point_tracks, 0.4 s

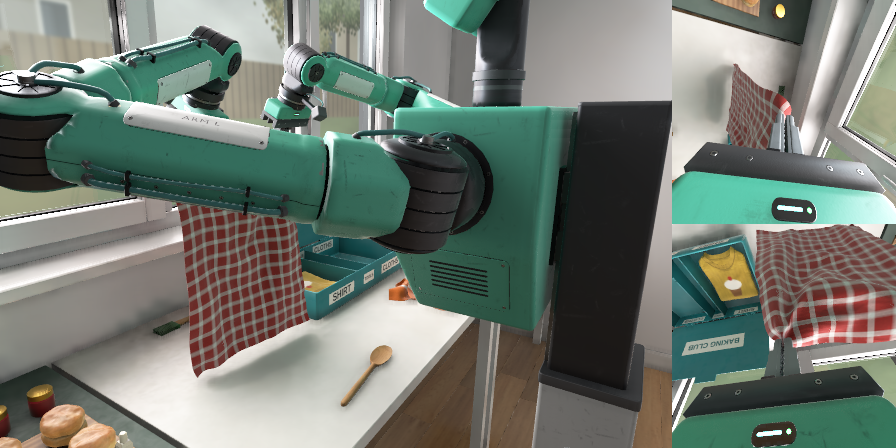R -145 -170 1052, -38 79 47, -56 21 -80, 2. L -284 -118 853, -39 79 47, -73 -57 37, 2. Base. Camera 543, 0 -97 -24
0: (290.0, 102.3, 0.996)
1: (275.9, 149.4, 1.061)
2: (269.4, 150.2, 1.043)
10: (199.7, 101.4, 0.797)
11: (180.4, 157.1, 0.857)
12: (187.5, 163.2, 0.849)
base: (0.000, 0.000, 0.000)

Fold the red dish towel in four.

0: (266.2, 103.1, 1.035)
1: (251.7, 147.0, 1.103)
2: (245.8, 147.6, 1.087)
10: (174.0, 103.0, 0.837)
11: (155.3, 153.6, 0.900)
12: (162.1, 160.4, 0.892)
